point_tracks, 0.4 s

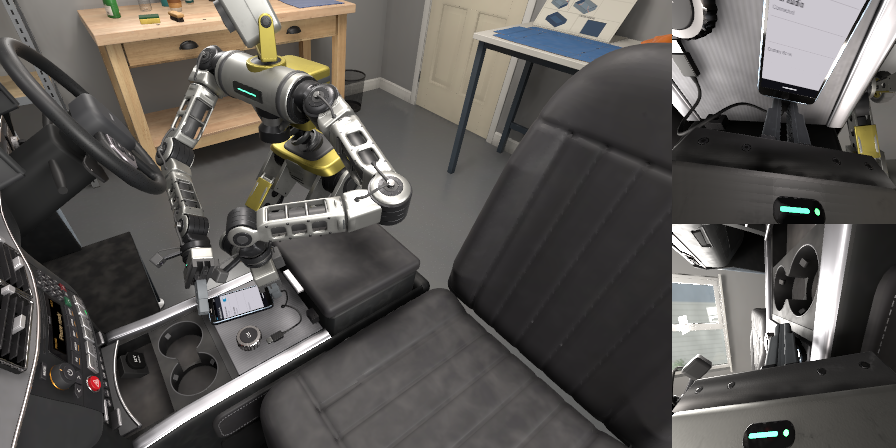R -288 183 813, 28 84 -47, -44 55 71, 0. L -140 151 860, 18 70 70, -38 -60 70, 10. Base. Camera 751, 2 -76 -65
0: (196.4, 258.6, 0.869)
1: (203.2, 305.6, 0.805)
2: (201.5, 309.1, 0.820)
10: (257.1, 255.7, 0.777)
11: (272.4, 284.2, 0.871)
12: (275.8, 293.7, 0.850)
base: (0.000, 0.000, 0.000)

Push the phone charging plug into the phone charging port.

0: (193.8, 254.6, 0.868)
1: (200.6, 301.2, 0.805)
2: (198.9, 304.9, 0.819)
10: (257.1, 255.4, 0.776)
11: (271.6, 281.8, 0.875)
12: (276.7, 295.6, 0.844)
